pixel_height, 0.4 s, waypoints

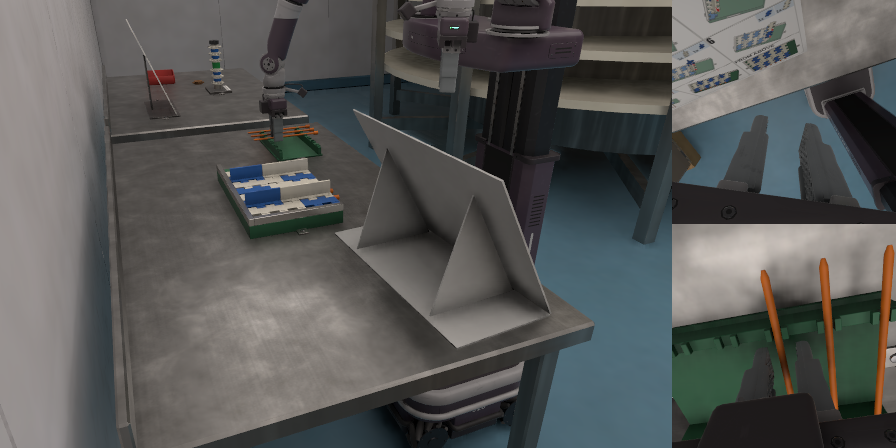R -185 485 1603, 1 100 -1, -38 1 93, 23. L 215 208 1033, 0 100 1, 13 -1 99, 30. Base. Camera 520, 0 44 90, 100 0 0

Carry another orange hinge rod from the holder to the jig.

R276136032500500500500 L446083312500500500500 B500500500
